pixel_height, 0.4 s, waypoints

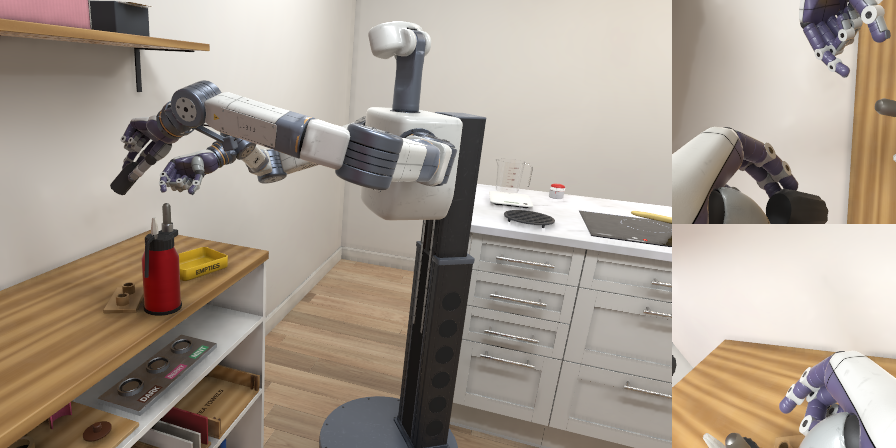R -361 286 1150, -6 54 -84, -100 0 7, 34, tips 15 11 125, 15 77 126, 6 44 74, -10 40 66, -21 39 59. L -393 213 980, -60 79 -14, 44 18 -88, 27, tips 15 -26 124, 23 -68 125, 6 -68 125, -10 -43 56, -22 -42 51. Base. Camera 546, 2 29 96, 100 -6 0

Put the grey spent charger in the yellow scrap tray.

R173193251500500500487t500506499i500490499m500500500l500500500 L132170333500500500485t501485496i499509498m500507497r500500500l501500500 B500500500
